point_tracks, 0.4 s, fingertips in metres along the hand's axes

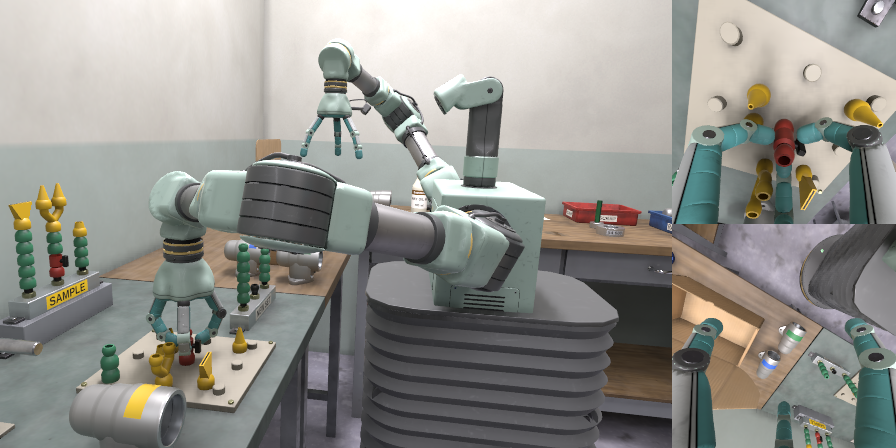R -6 -189 1236, -3 98 19, -15 18 -97, 142, tips 0 -82 147, 71 41 147, -71 41 147. L -241 199 758, -3 98 19, 71 -11 69, 27, tips 0 24 132, 17 -10 133, -18 -10 132. Base. Camera 384, 3 -98 -19
0: (334.0, 104.3, 1.213)
1: (337.0, 150.3, 1.315)
2: (327.6, 152.4, 1.157)
3 thumb: (0.000, -0.082, 0.147)
4 index: (0.071, 0.041, 0.147)
5 middle: (-0.071, 0.041, 0.147)
10: (183.4, 275.0, 0.736)
11: (198.7, 342.3, 0.774)
12: (171.7, 350.8, 0.742)
13 thumb: (0.000, 0.024, 0.132)
14 index: (0.017, -0.010, 0.133)
15 middle: (-0.018, -0.010, 0.132)
base: (0.000, 0.000, 0.000)

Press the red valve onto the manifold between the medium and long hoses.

0: (334.1, 104.3, 1.213)
1: (337.0, 150.3, 1.315)
2: (327.7, 152.4, 1.157)
10: (182.9, 260.6, 0.732)
11: (194.7, 330.1, 0.766)
12: (175.1, 335.8, 0.742)
13 thumb: (0.000, 0.017, 0.132)
14 index: (0.010, -0.006, 0.133)
15 middle: (-0.011, -0.006, 0.133)
